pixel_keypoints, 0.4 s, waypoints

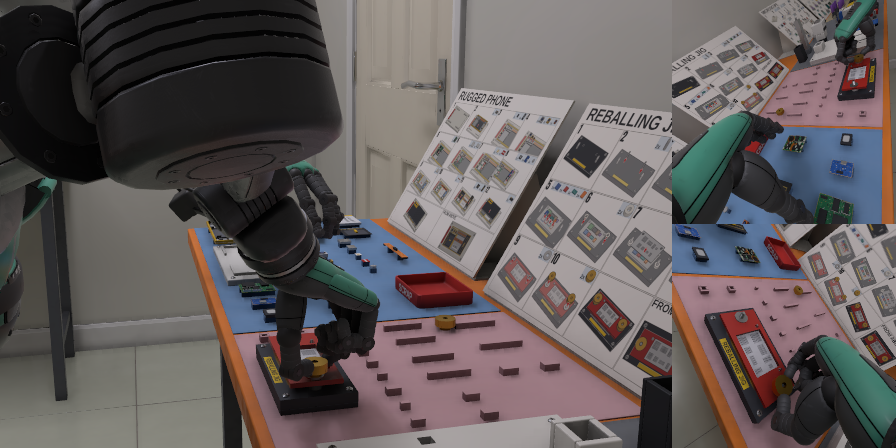R -16 145 767, -1 98 21, 68 -14 72, 9, tips 14 29 106, 18 63 107, 7 43 71, -10 40 63, -22 39 57. L -66 13 1099, 7 99 -8, -79 11 60, 96, tips 15 12 123, 21 -106 124, 4 -106 125, -13 -107 122, -28 -104 102. Base. Camera 335, 0 -98 -21

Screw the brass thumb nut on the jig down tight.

R479543499469724512489722488t506518492i504482490m500500495r500501495l501501497 L446384500 B500500500
